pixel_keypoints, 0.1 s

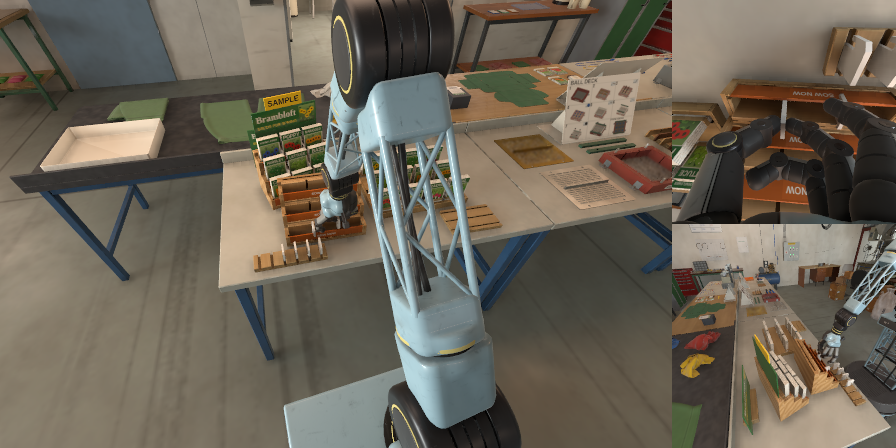R 7 -22 1060, -1 40 92, -98 17 -8, 2, tips 0 -15 176, 30 60 178, 0 10 175, -30 -25 119. Base. Camera 859, 0 -68 -73

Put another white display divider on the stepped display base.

R502471512503493510500495511t500504498i500500500m500495498r500500501
